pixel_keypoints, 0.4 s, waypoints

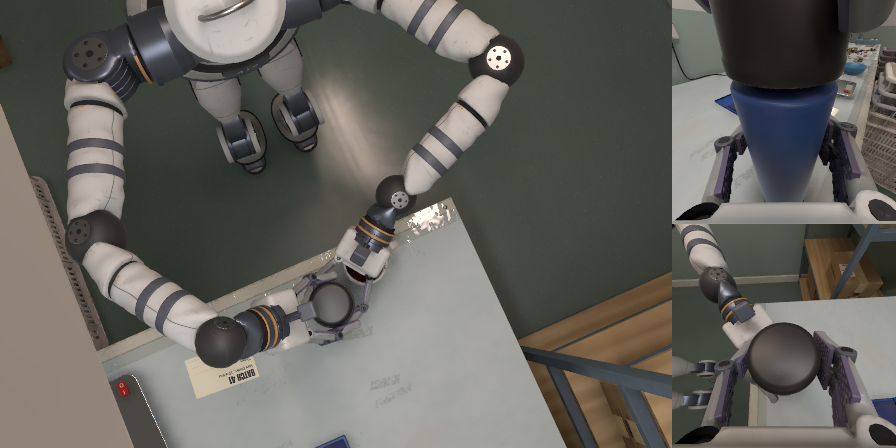R 0 125 1133, 67 -15 72, 33 94 -12, 71. L -12 149 1239, -49 85 18, -86 -51 7, 71. Camera 1378, -1 -12 -99

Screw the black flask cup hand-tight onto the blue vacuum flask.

R442600506504582500493657501 L525540500472609500512645500
